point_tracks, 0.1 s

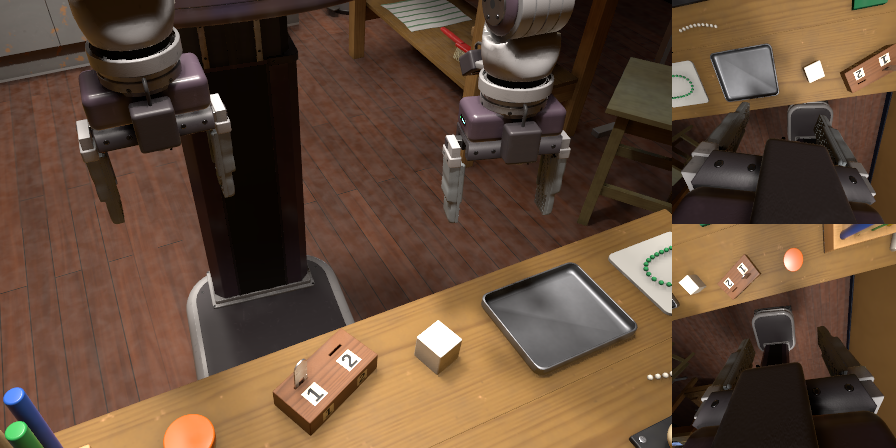R -154 -30 552, 0 72 69, -93 25 -26, 91. L 181 -23 661, 5 80 60, -100 9 -4, 94. Camera 637, 0 -72 -69
0: (141.0, 75.4, 0.470)
1: (228.5, 176.7, 0.567)
2: (108.7, 205.0, 0.538)
10: (511.1, 103.7, 0.588)
11: (446.4, 206.8, 0.658)
12: (547.0, 198.1, 0.663)

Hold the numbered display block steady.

0: (166.7, 98.5, 0.472)
1: (244.9, 194.2, 0.571)
2: (135.7, 225.7, 0.540)
10: (486.6, 113.7, 0.600)
11: (427.1, 215.3, 0.669)
12: (530.2, 212.8, 0.660)
